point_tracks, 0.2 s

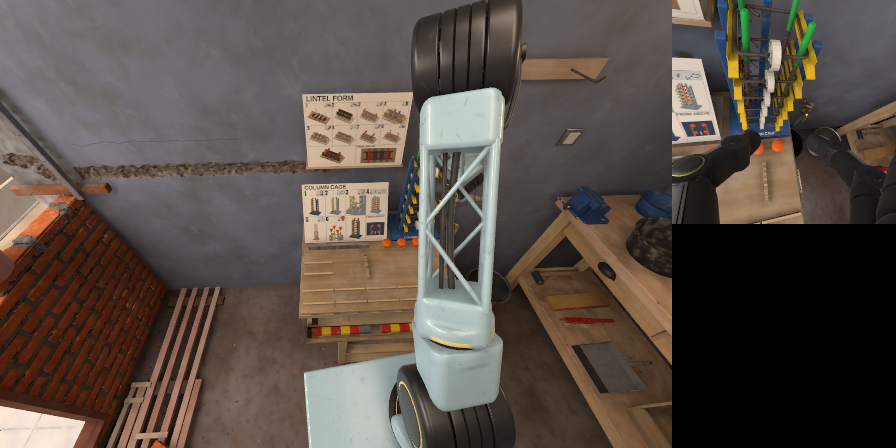R 414 -118 1013, 22 1 98, 98 -2 -22, 52, tips 0 -39 176, 30 125 157, 0 36 178, -30 125 157. Base. Camera 1078, 0 -68 -74
0: (450.2, 187.5, 0.896)
1: (433.7, 192.5, 1.020)
2: (453.8, 191.5, 1.005)
3: (0.000, -0.039, 0.176)
4: (0.030, 0.125, 0.157)
5: (0.000, 0.036, 0.178)
6: (-0.030, 0.125, 0.157)
base: (0.000, 0.000, 0.000)

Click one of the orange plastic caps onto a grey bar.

0: (450.1, 198.3, 0.932)
1: (433.5, 202.3, 1.056)
2: (452.8, 200.4, 1.043)
3: (0.000, -0.038, 0.176)
4: (0.030, 0.124, 0.157)
6: (-0.030, 0.124, 0.157)
